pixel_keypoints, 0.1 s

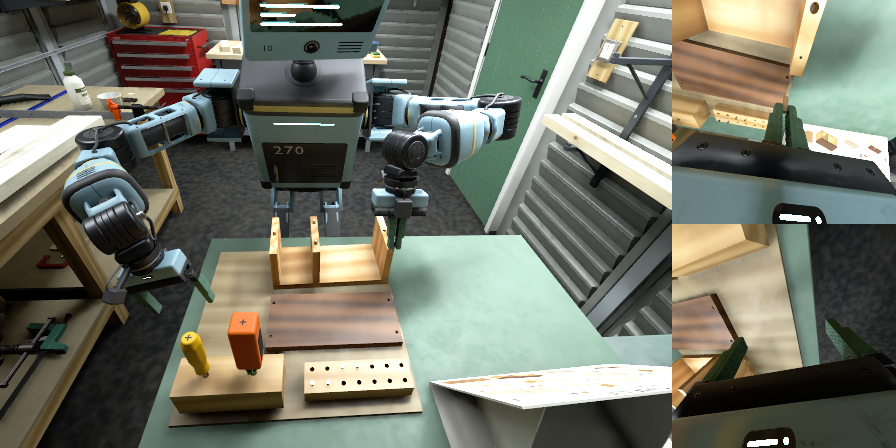R -321 162 663, 22 75 63, -97 22 8, 110. L 132 43 717, -3 93 38, 100 0 8, 6. Base. Camera 1461, 4 -78 -63

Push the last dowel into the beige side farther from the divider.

R313557500 L557430559556503557549503558 B500500500
